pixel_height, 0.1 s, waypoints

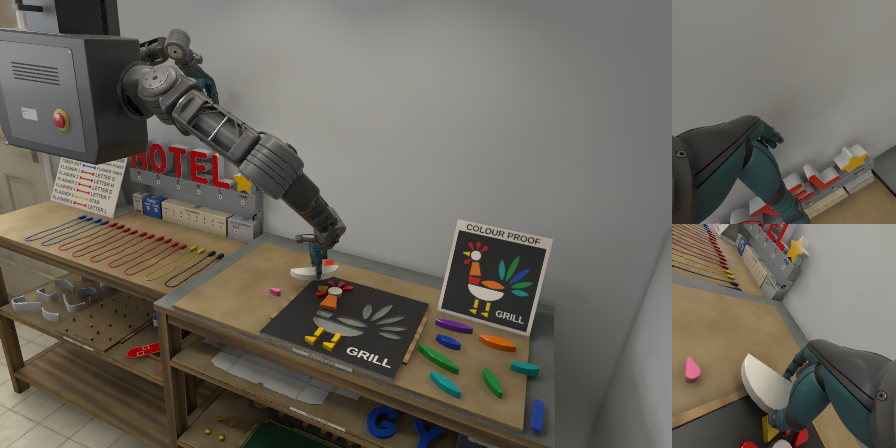R -13 659 1209, 6 100 2, -22 -1 97, 30, tips 15 16 124, 16 77 125, 7 45 63, -10 43 56. L -442 256 1621, 0 100 0, -41 0 -91, 96, tips 15 12 123, 21 -106 124, 4 -106 125, -13 -107 122. Base. Camera 737, 3 38 92, 100 -7 0

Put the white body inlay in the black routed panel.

R327292075501542498485t502523495i502476495m500500500r500500500 L204104481500500500500 B500500500
